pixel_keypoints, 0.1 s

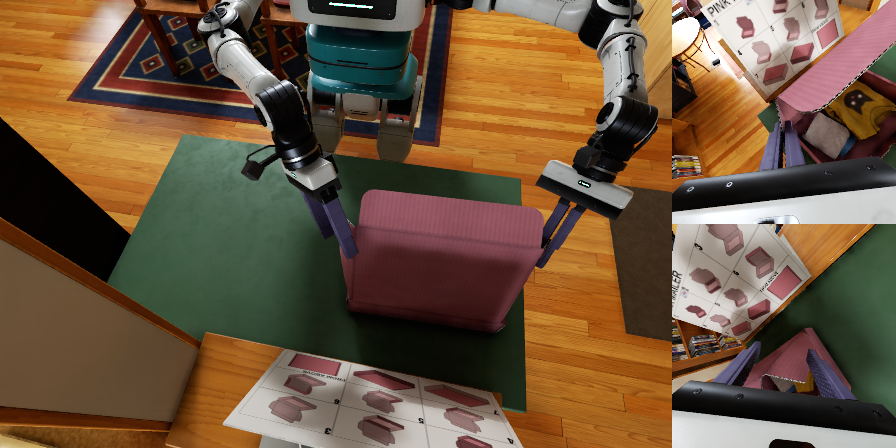R 3 30 710, 34 80 49, -43 -33 84, 85. L 367 62 702, -31 86 41, -72 -49 49, 5. Base. Camera 903, -5 -49 -87

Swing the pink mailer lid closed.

R479440500 L737463500694545498705554502 B500500500
